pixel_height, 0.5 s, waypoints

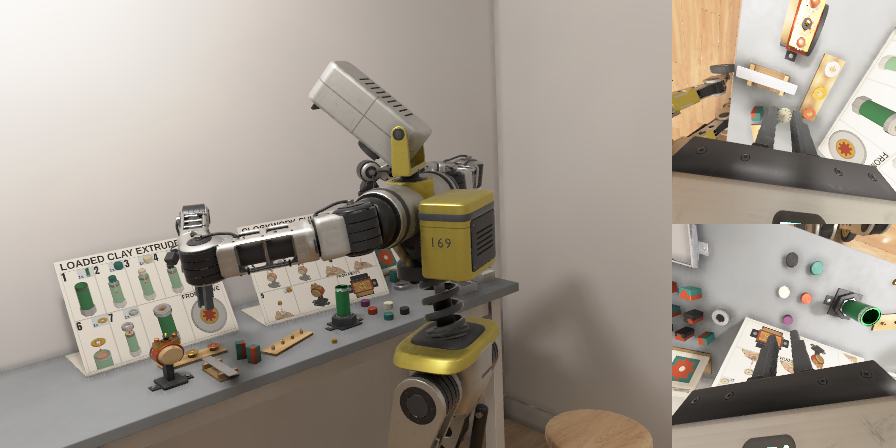R 73 450 1904, -1 100 -1, -42 -1 -91, 19. L -349 480 1534, 0 100 0, -67 0 75, 20. Base. Camera 645, -2 20 98, 100 8 0

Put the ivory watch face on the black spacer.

R372241195 L166315163500508500480
